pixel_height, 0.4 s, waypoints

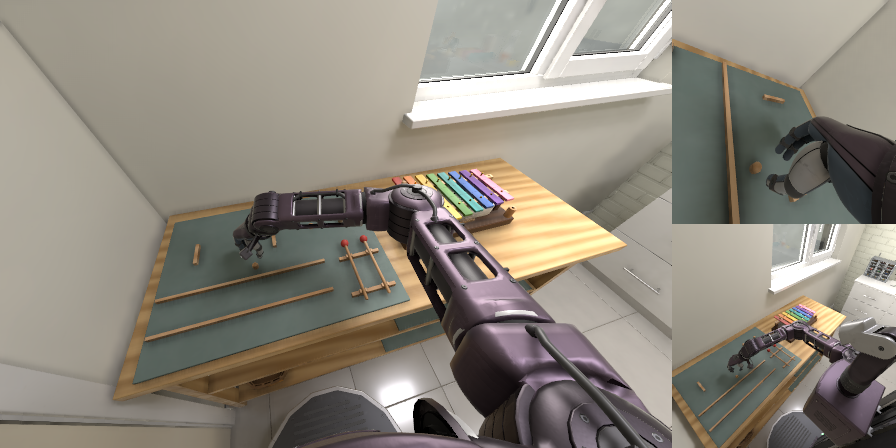R -215 477 342, 1 100 -1, -87 1 49, 26, tips 13 20 105, 20 59 106, 5 59 105, -8 34 56, -18 33 50. Base. Head -13 47. Camera 552, 0 73 68, 100 0 0

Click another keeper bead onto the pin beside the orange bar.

R249255066500498501499t500500500i500500500m500500500r500500500l500500500 B500500500 E500500
